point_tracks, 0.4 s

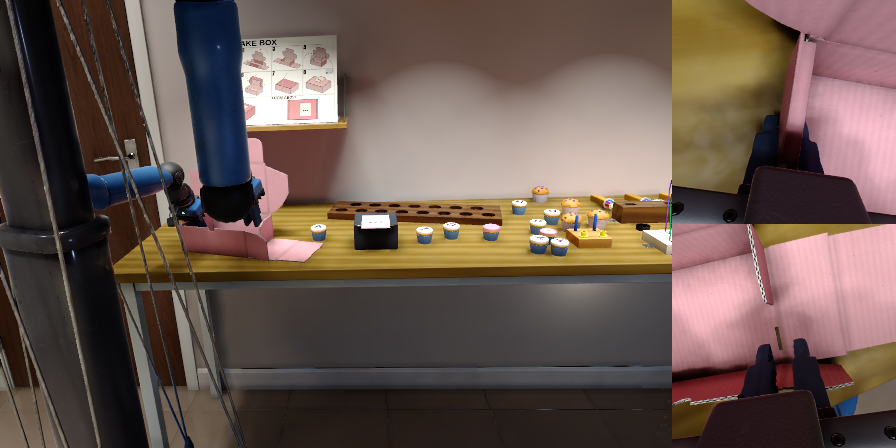R -225 -11 1319, 15 78 60, 93 9 -35, 18. L -407 27 1474, 19 71 68, 93 8 -35, 13. Base. Camera 493, -4 -95 -31
0: (239.8, 182.1, 1.247)
1: (245.5, 218.5, 1.326)
2: (257.9, 219.7, 1.313)
10: (184.3, 202.6, 1.393)
11: (204.9, 232.4, 1.468)
12: (195.8, 231.5, 1.480)
base: (0.000, 0.000, 0.000)

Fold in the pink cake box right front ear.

0: (233.8, 198.0, 1.180)
1: (241.0, 237.8, 1.249)
2: (247.8, 238.7, 1.243)
10: (184.2, 207.5, 1.396)
11: (203.4, 236.2, 1.475)
12: (197.9, 235.7, 1.482)
